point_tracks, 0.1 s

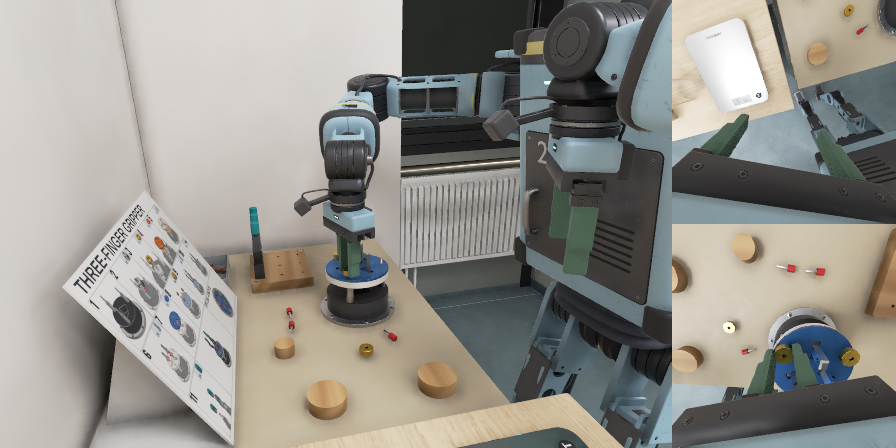R 25 83 837, 4 94 34, -49 -28 83, 24. L 257 22 488, 4 94 33, 30 -32 90, 94. Base. Camera 473, -4 -94 -33
0: (346.5, 206.5, 0.797)
1: (354.1, 270.4, 0.819)
2: (342.3, 262.2, 0.855)
10: (581.7, 134.0, 0.448)
11: (557.7, 225.7, 0.539)
12: (575.5, 263.5, 0.436)
base: (0.000, 0.000, 0.000)

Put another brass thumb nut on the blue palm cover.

0: (346.8, 207.1, 0.797)
1: (348.8, 271.1, 0.819)
2: (348.5, 262.6, 0.855)
10: (582.0, 133.6, 0.448)
11: (557.9, 225.5, 0.539)
12: (575.8, 263.1, 0.436)
